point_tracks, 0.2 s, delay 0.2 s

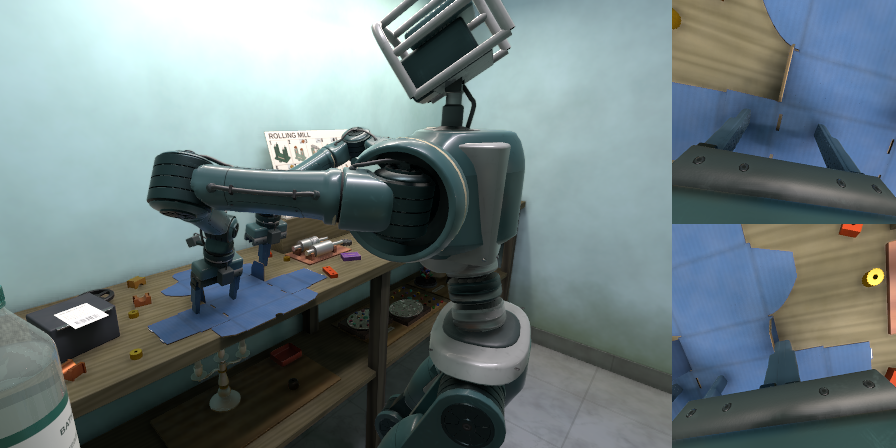R -209 108 1078, -17 91 38, 69 -17 71, 0. L -298 189 926, -20 88 44, 68 -20 71, 89. Base. Camera 449, 0 -96 -27
0: (266.3, 222.5, 1.033)
1: (259.2, 261.4, 1.071)
2: (265.0, 259.7, 1.085)
10: (217.4, 259.0, 0.873)
11: (233.5, 292.3, 0.964)
12: (193.3, 307.4, 0.887)
base: (0.000, 0.000, 0.000)

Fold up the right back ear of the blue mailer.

0: (259.3, 234.3, 1.023)
1: (249.0, 273.7, 1.053)
2: (255.0, 272.5, 1.067)
10: (217.6, 262.8, 0.876)
11: (233.7, 295.8, 0.967)
12: (193.5, 311.2, 0.889)
